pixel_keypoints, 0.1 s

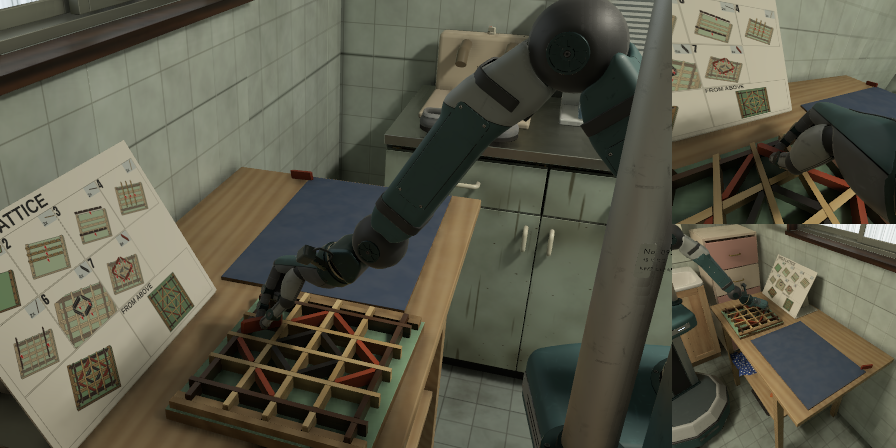R -108 140 1050, -54 83 16, -41 -42 81, 0, tips 16 37 124, 17 55 125, 6 42 63. Base. Camera 662, 1 -89 -45

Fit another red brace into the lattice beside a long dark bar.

R470539501430641501426631501t502510497i501490497m500500500 B500500500
